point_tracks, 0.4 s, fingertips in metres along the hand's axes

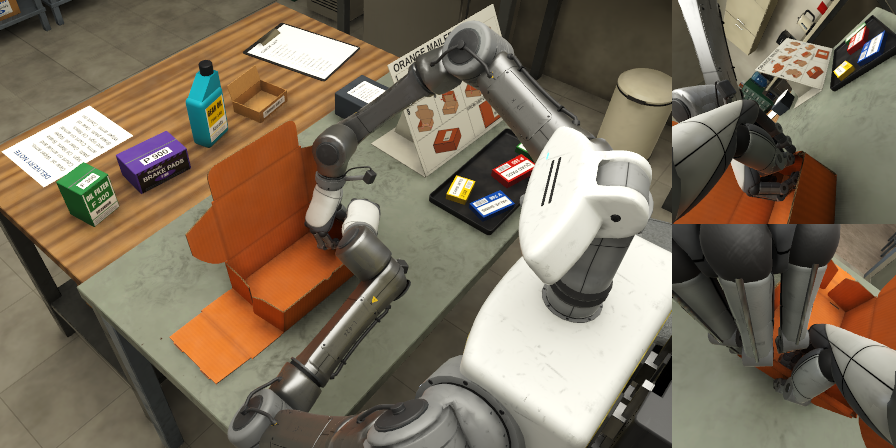R 10 30 1417, 33 47 82, -61 77 -20, 6, tips 17 40 132, 25 62 133, 11 63 133, -11 46 60. L 49 18 1339, -16 31 94, -20 92 -34, 0, tips 17 -43 134, 26 -55 136, 7 -53 136, -11 -52 131. Base. Camera 1087, -1 -69 -73
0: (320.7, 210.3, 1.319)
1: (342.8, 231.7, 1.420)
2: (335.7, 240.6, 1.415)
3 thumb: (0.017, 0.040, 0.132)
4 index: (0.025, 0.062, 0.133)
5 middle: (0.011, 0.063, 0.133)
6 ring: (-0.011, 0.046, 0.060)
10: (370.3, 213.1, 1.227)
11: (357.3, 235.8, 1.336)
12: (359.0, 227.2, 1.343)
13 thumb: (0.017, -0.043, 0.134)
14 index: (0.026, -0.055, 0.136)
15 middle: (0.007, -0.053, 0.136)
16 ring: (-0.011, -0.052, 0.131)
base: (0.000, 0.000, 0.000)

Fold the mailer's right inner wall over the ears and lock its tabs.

0: (320.4, 212.5, 1.324)
1: (342.5, 233.7, 1.424)
2: (337.3, 240.6, 1.420)
3 thumb: (0.011, 0.076, 0.114)
4 index: (0.023, 0.050, 0.128)
5 middle: (0.006, 0.047, 0.125)
10: (357.0, 214.4, 1.173)
11: (343.7, 240.4, 1.280)
12: (346.9, 226.2, 1.291)
13 thumb: (0.016, -0.034, 0.134)
14 index: (0.025, -0.066, 0.136)
15 middle: (0.007, -0.064, 0.135)
16 ring: (-0.011, -0.062, 0.131)
